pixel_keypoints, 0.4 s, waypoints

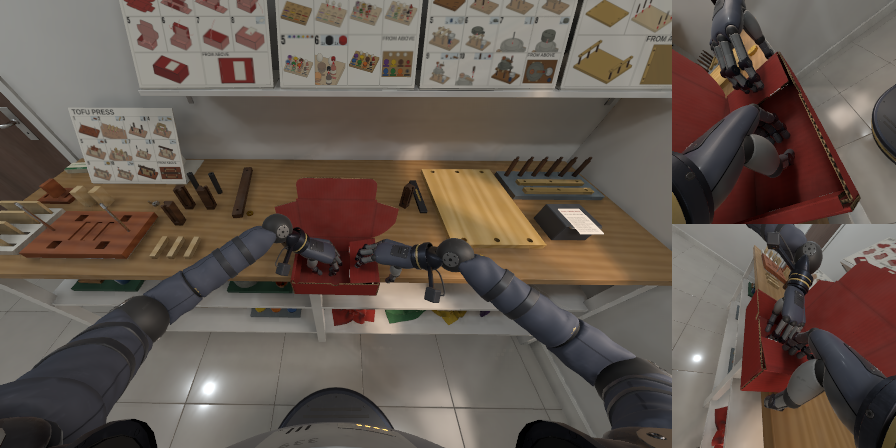R 105 133 642, -27 55 79, -88 -48 3, 79, tips 15 -1 125, 21 94 126, 5 93 125, -13 94 122, -28 94 107. L -35 147 698, 2 67 74, -100 5 -2, 18, tips 16 -33 122, 21 -66 124, 4 -67 124, -12 -69 121, -27 -72 110. Base. Head 0 48. Camera 1472, 0 -67 -74

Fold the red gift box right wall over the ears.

R551532529546571526518555510t500507500i500493500m499492500r500493500l500491501 L484541517478574514494573515t499508502i500498501m500499501r500499500l500500500 B500500500 E501500
